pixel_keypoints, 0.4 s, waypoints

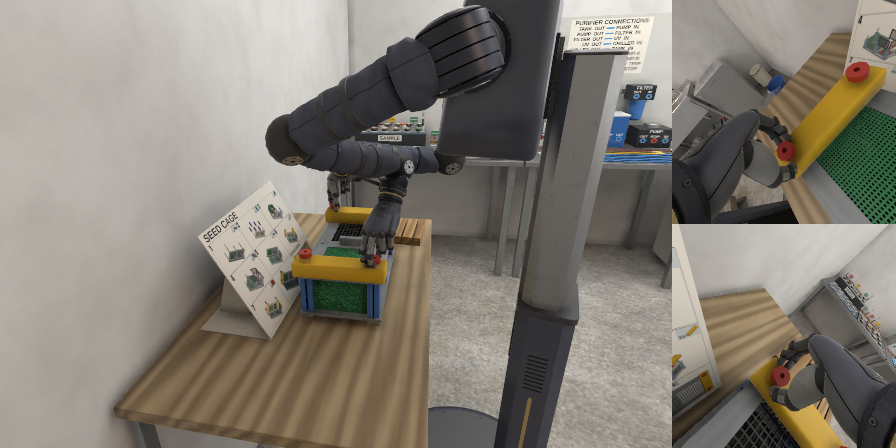R -2 -62 1320, 3 92 40, -15 -39 91, 34, tips 17 22 124, 24 71 125, 7 71 125, -10 43 57, -22 41 52. L 91 81 981, 3 92 40, 48 -36 80, 35, tips 14 -21 124, 24 -71 125, 6 -71 125, -10 -43 57, -22 -41 52. Base. Camera 647, -3 -92 -40

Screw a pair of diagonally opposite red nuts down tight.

R497416501505474501492466500t498496500i499505500m500502500r500498507l501499506 L537479500531542504542559494t500501500i499498500m501496500r500502506l501502506
